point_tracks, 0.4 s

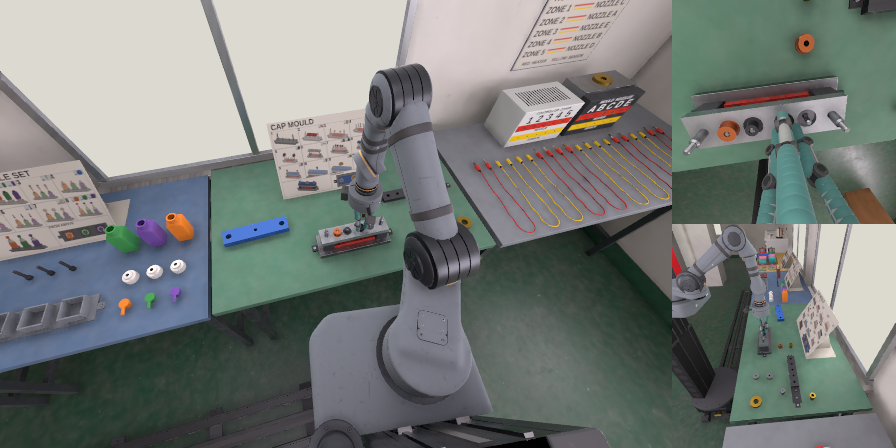R 87 4 946, 0 55 84, 64 -65 42, 17. Base. Head -8 57. Camera 893, 0 -55 -84
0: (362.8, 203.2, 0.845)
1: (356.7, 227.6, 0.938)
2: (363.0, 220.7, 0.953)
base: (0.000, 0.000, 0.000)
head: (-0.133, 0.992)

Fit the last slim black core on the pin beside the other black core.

0: (362.6, 203.9, 0.848)
1: (357.1, 227.5, 0.942)
2: (362.4, 221.8, 0.955)
